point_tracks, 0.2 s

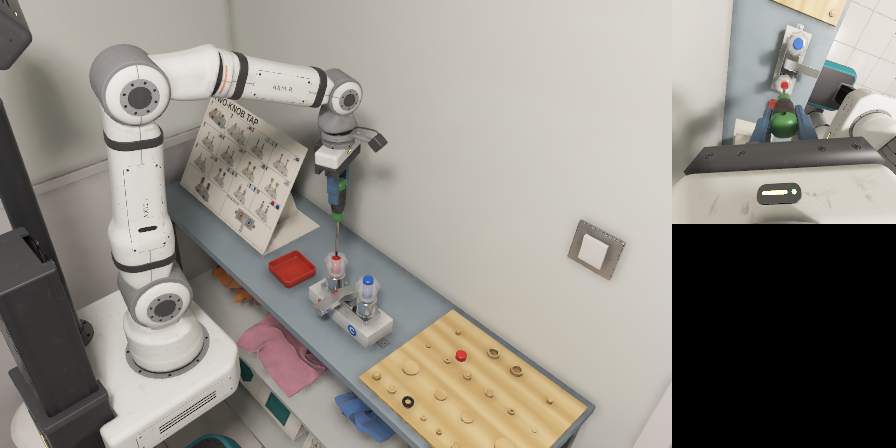R 5 -63 1225, 0 79 61, -44 55 -71, 31. Base. Camera 1873, 2 -79 -62
0: (337.3, 141.0, 1.152)
1: (342.7, 186.1, 1.243)
2: (331.6, 198.9, 1.207)
base: (0.000, 0.000, 0.000)

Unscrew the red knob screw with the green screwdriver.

0: (338.6, 140.4, 1.154)
1: (346.3, 189.4, 1.235)
2: (329.1, 195.3, 1.217)
